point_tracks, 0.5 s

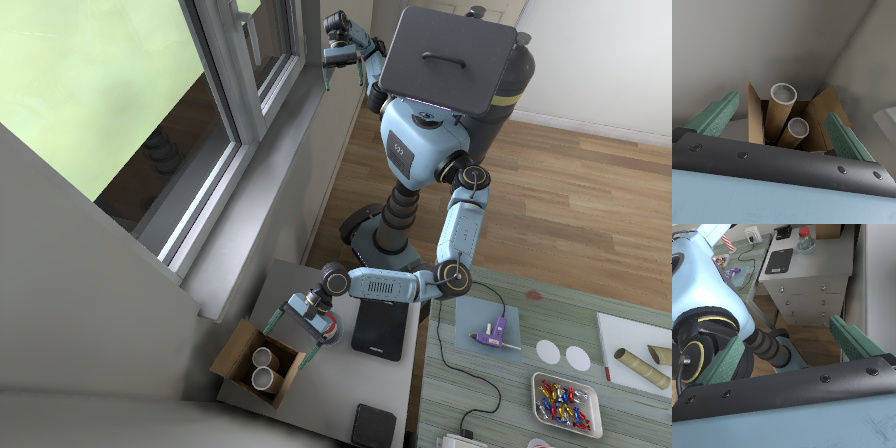R 30 -502 1094, 14 99 7, -99 13 4, 110. L -124 302 748, -59 81 3, -76 -56 33, 110. Camera 1094, 1 -52 -85
0: (338.8, 49.1, 1.086)
1: (361.3, 80.7, 1.092)
2: (325.5, 86.2, 1.097)
10: (313.0, 306.7, 0.744)
11: (266.4, 327.9, 0.769)
12: (303.6, 364.7, 0.726)

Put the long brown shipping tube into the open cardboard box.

0: (338.7, 49.2, 1.086)
1: (361.2, 80.8, 1.092)
2: (325.4, 86.3, 1.097)
10: (315.0, 303.3, 0.741)
11: (268.1, 324.7, 0.766)
12: (305.6, 361.4, 0.724)
